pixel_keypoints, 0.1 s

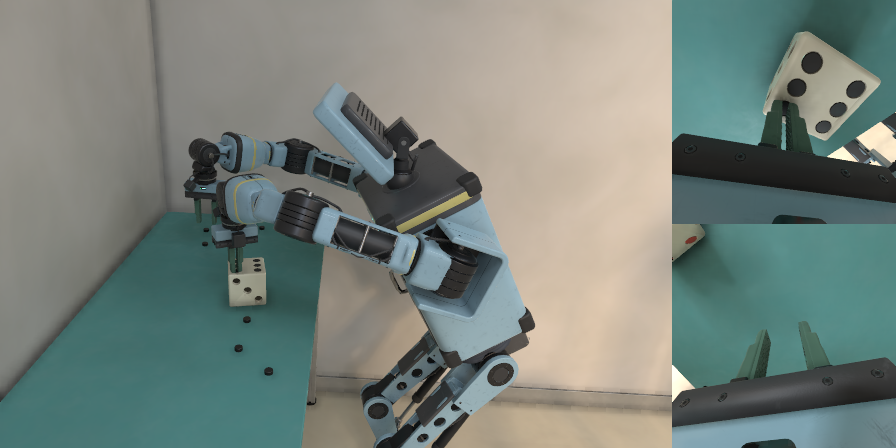R -390 -14 1614, -6 92 38, -100 -8 5, 36. L -268 115 1432, -4 92 38, 90 -13 42, 7. Base. Camera 786, 5 -92 -39

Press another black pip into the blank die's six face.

R368435500379493500361490500 L398508504407567505394571502 B500500500
